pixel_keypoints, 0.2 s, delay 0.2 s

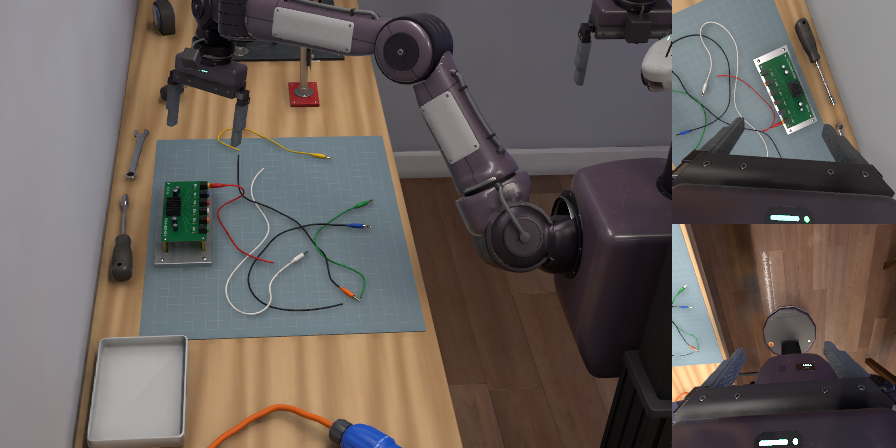R 434 -229 1599, -3 80 61, 100 -3 9, 110. L -219 -159 1728, -16 88 44, -91 -30 28, 110. Camera 1924, 3 -79 -61

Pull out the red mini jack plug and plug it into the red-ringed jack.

R795170500738278500819276500 L374283513359352536386406504
